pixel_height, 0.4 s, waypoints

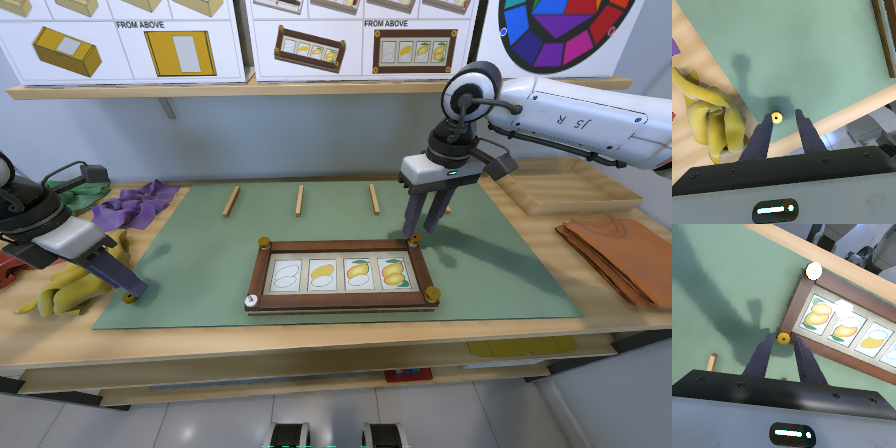R 176 348 327, 0 100 0, -96 0 -28, 40. L -393 381 214, 1 100 1, 95 -1 -32, 42. Base. Head 0 46. Camera 444, 0 72 70, 100 0 0

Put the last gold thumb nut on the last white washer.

R418227096500500500500 L116285060499497502500 B500500500
